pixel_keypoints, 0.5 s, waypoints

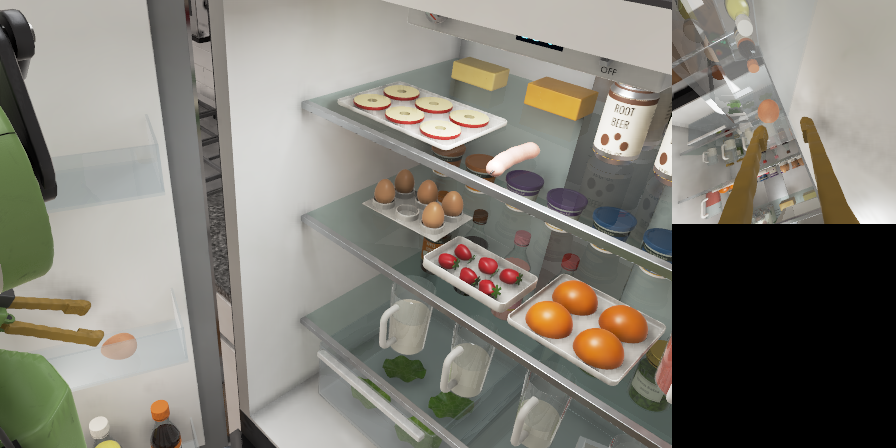R -394 155 915, 57 23 79, -55 -61 57, 51. Camera 719, 4 -84 -54

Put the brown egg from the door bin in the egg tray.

R208632544277692530270643535
